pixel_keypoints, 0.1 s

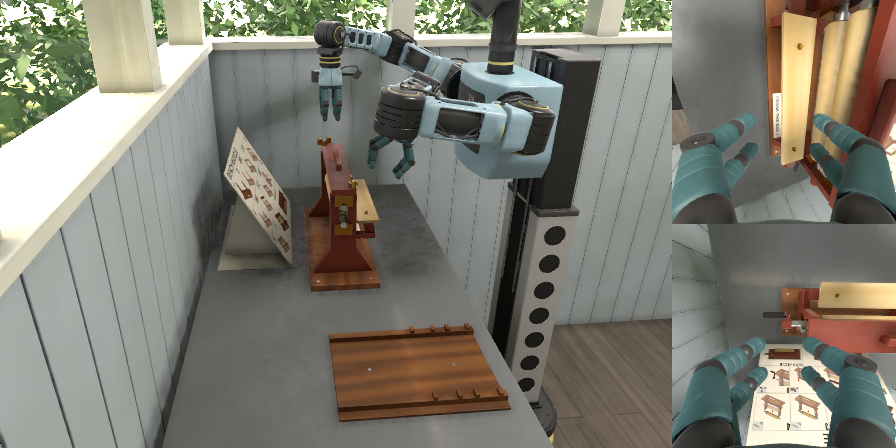R -17 -323 1546, 0 90 43, 12 43 -90, 38, tips 18 -27 131, 19 27 131, -19 27 131, -19 -27 131. L 130 -151 1396, -39 84 38, -92 -31 -25, 59, tips 18 38 131, 19 -37 131, -19 -37 131, -19 37 131. Base. Camera 705, 0 -90 -44

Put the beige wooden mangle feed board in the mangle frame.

R493272500492332498494337503t500500500i500500500r500500500 L572324486545386491571395486t500500500i500500500m500500500r500500500 B500500500
